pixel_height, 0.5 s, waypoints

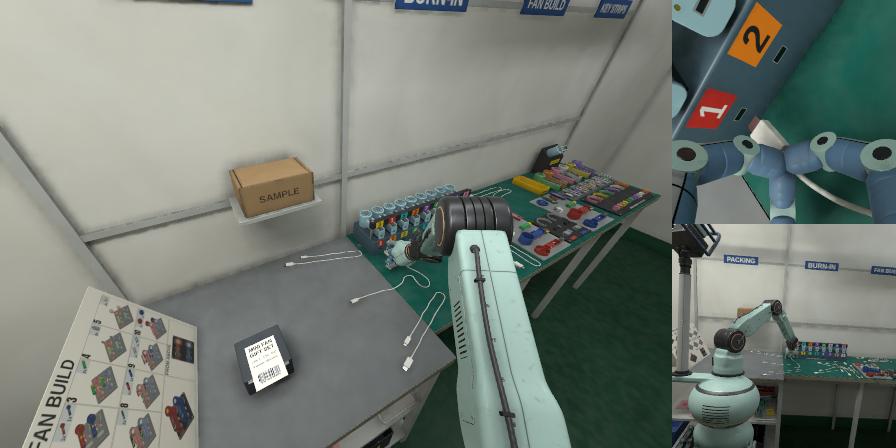R 211 697 740, -28 72 64, 42 69 -59, 0, tips 0 -7 131, 8 4 132, -8 4 132. Base. Camera 731, 0 59 81, 100 0 0

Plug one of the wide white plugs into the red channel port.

R388254034501500501499t500504498i491495493m509496493 B500500500
